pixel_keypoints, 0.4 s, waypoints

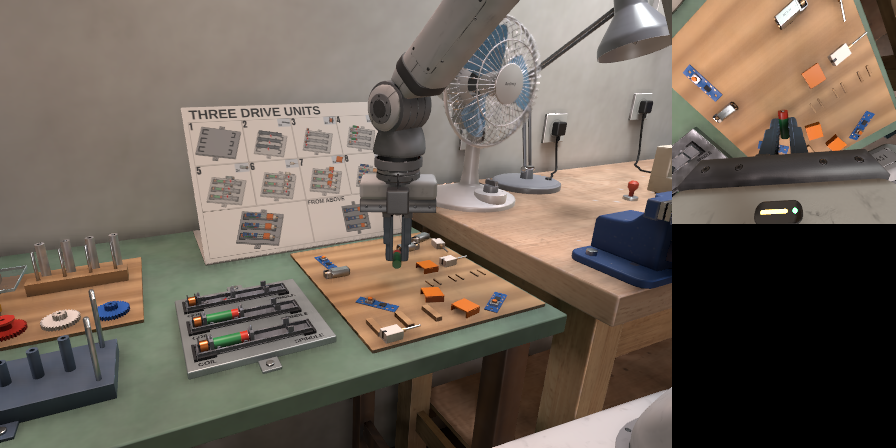R 96 44 693, 4 94 35, 99 1 -14, 13. Camera 1172, 0 -94 -33

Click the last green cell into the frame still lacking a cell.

R474438450473551460484555450
